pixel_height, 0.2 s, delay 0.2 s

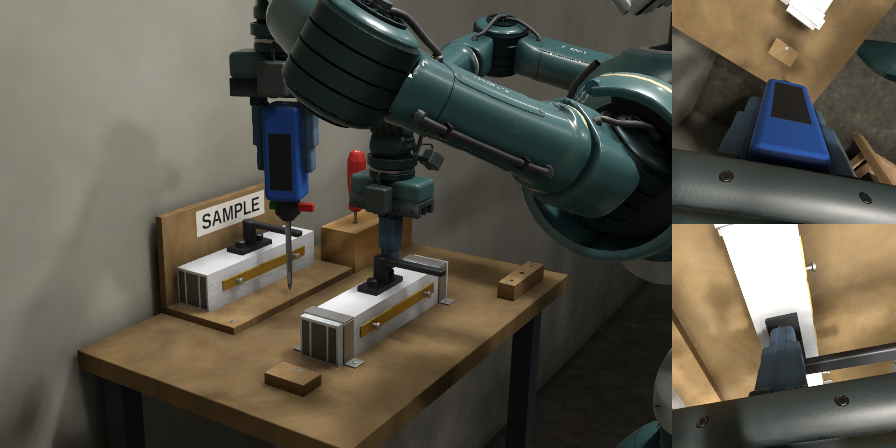R 78 403 1161, 0 100 0, 82 0 -57, 0. L -56 211 946, 1 100 0, 97 -1 -25, 42. Base. Camera 497, 0 29 96, 100 0 0

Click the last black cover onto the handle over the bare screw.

R389261088 L286158287500500500490 B500500500
